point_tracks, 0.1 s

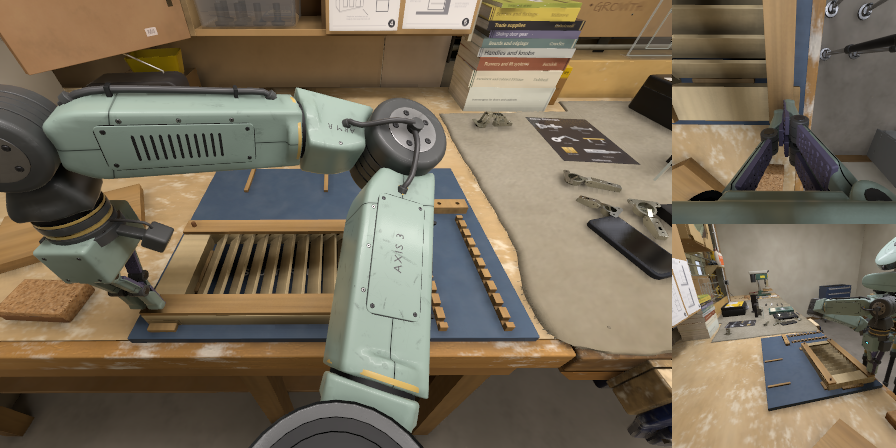R -272 105 409, 0 72 70, 0 70 -72, 0. Base. Head 0 44. Camera 434, 0 -72 -69
0: (96.8, 239.6, 0.325)
1: (148.5, 290.3, 0.416)
2: (141.8, 302.6, 0.401)
base: (0.000, 0.000, 0.000)
head: (0.001, 0.767)

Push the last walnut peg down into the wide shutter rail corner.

0: (99.6, 241.3, 0.329)
1: (150.2, 291.5, 0.420)
2: (143.7, 303.7, 0.405)
head: (0.002, 0.767)
